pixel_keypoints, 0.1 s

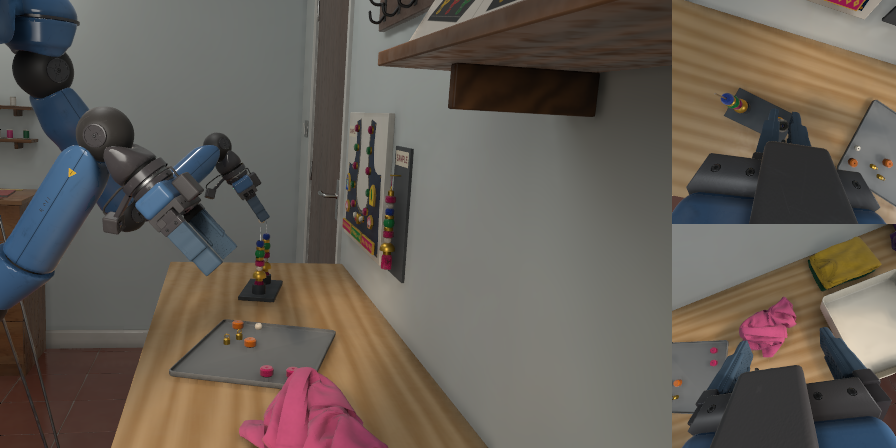R -166 43 908, 67 74 10, -3 16 -99, 94. L -202 -23 1787, 51 81 28, 25 17 -95, 16. Camera 515, 5 -99 -16

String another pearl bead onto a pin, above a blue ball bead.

R322449500 L402433500427487505426485496
